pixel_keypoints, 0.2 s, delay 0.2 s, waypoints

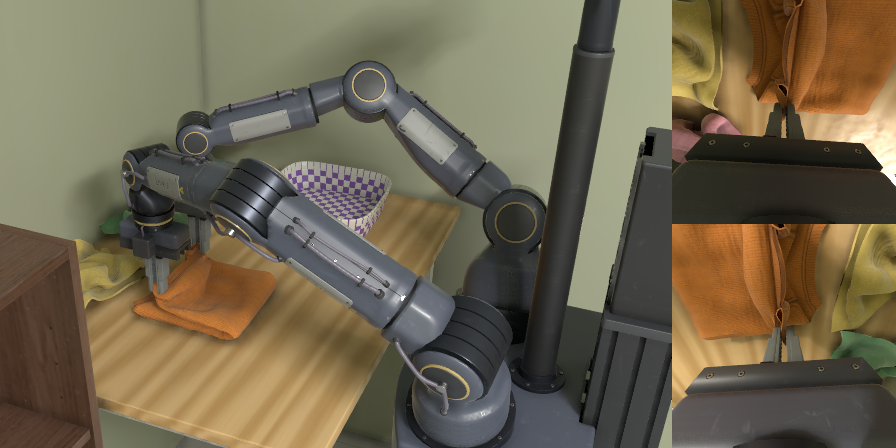R -254 39 1585, -4 88 48, -93 -20 30, 7. L -308 104 1461, -4 88 48, 93 20 -29, 6. Base. Camera 866, 3 -88 -48

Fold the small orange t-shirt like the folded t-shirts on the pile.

R355461511366548510352543511 L312516513325608511309602512 B500500500
